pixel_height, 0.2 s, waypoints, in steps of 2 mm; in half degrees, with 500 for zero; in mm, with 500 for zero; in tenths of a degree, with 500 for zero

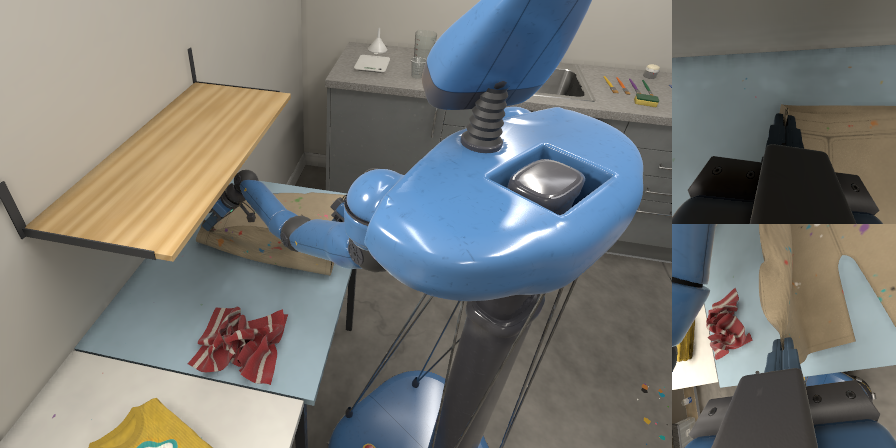R -8 925 1105, -61 77 -16, 30 41 86, 4. L -399 1000 1232, -63 77 -2, 29 26 92, 5. Base. Camera 1851, 2 62 78, 100 -2 0

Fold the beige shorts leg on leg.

R325234463499500501502 L208224425500500500495 B523459512
